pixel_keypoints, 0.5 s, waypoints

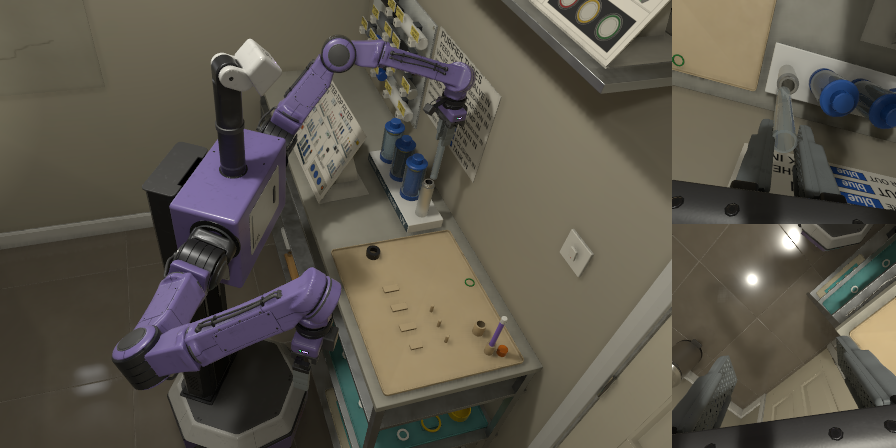R -50 264 1089, -7 69 72, 28 -68 68, 94. L 322 -256 1687, -7 69 72, -36 -69 63, 22. Base. Camera 1366, 7 -69 -72

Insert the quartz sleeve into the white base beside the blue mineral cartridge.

R475648500464739500482665500 L610327508599371506604382509 B500500500
